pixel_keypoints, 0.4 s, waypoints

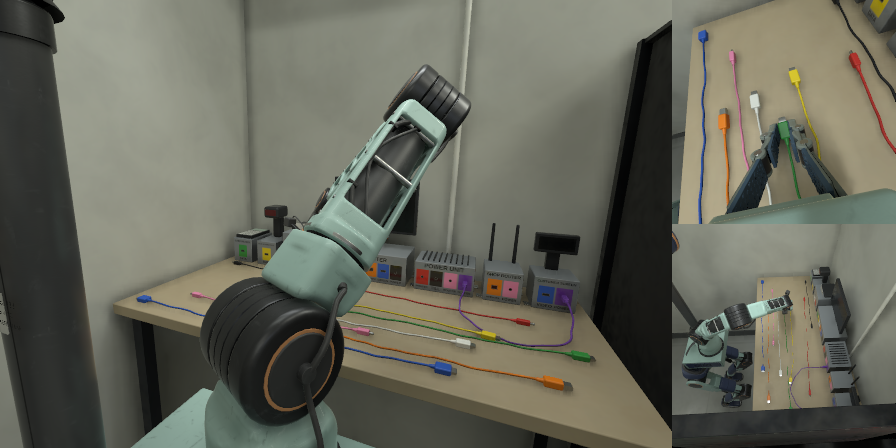R -154 174 868, -52 77 36, 39 -17 91, 17. Base. Camera 363, 2 -98 -19

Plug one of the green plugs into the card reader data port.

R462531494438583507443580489
